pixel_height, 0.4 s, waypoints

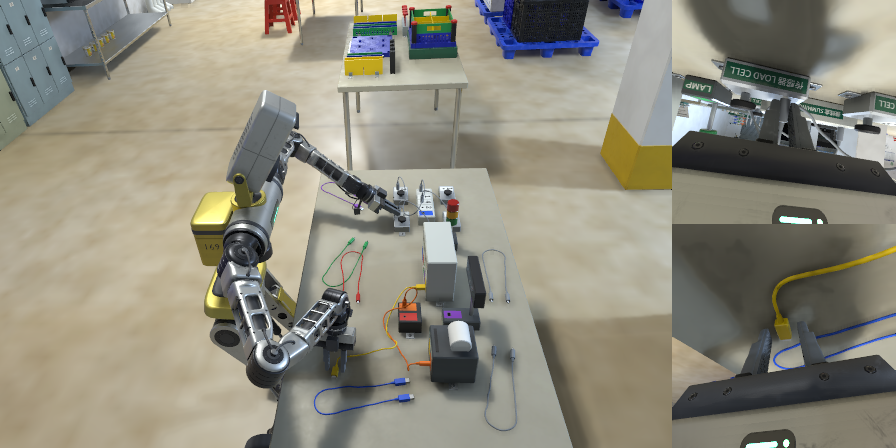R -82 1182 895, -6 95 -31, 98 0 -19, 35. L 160 1159 1599, 80 59 -6, 8 0 100, 13. Base. Camera 1208, -4 60 80, 100 7 0

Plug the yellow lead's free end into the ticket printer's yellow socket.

R335368014500500500500 L395212035500499503487 B500500500
